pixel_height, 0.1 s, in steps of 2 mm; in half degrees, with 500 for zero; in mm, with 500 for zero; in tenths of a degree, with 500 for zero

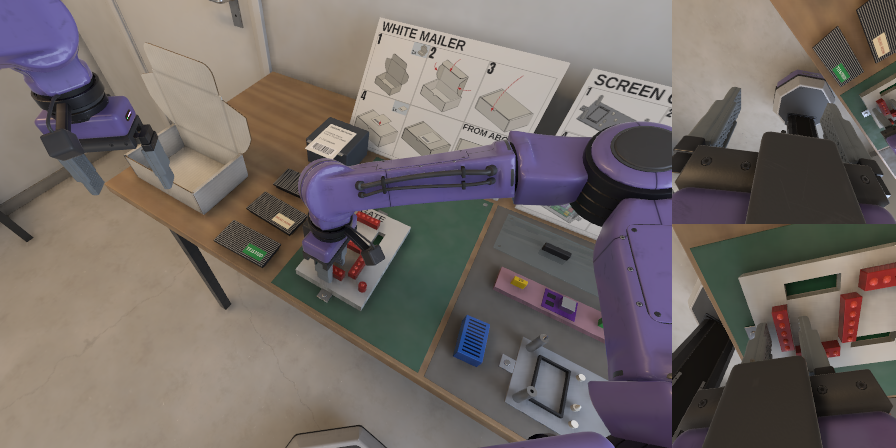R -9 536 318, 0 100 0, 53 0 85, 34. L -309 347 355, 0 100 0, 99 0 12, 94. Base. Camera 1395, 0 79 62, 100 0 0

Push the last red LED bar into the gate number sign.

R335256447500500500536 L130179524 B500500500
